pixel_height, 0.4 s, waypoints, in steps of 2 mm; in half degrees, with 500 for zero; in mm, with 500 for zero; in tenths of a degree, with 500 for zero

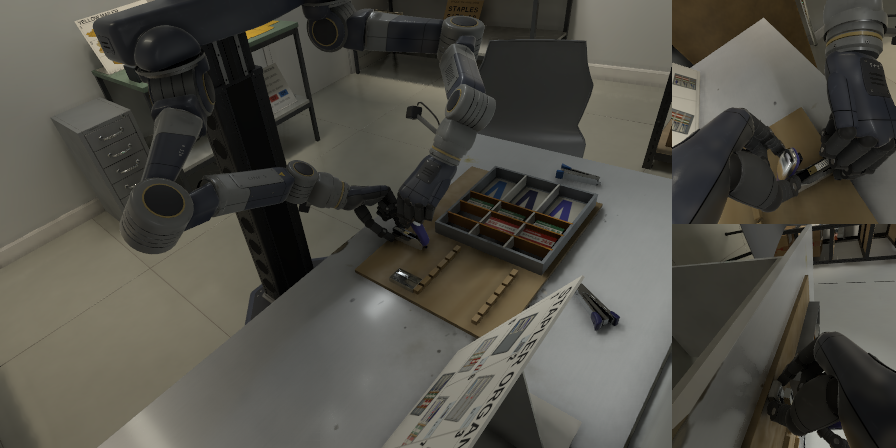R 28 625 757, 54 71 -46, 69 -5 72, 10, tips 14 28 125, 15 63 126, 7 44 67, -10 42 60, -22 41 54. L 64 568 719, -12 98 13, 73 0 69, 9, tips 15 -29 124, 15 -63 126, 6 -44 65, -10 -42 59, -22 -41 53. Base. Camera 1397, -10 61 79, 99 16 0

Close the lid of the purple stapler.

R394230386501500500490t501504499i500495498m500500500r500500500l501500501 L405221405501500500491t501494499i501507498m500500500r500500500l501500499 B499500500
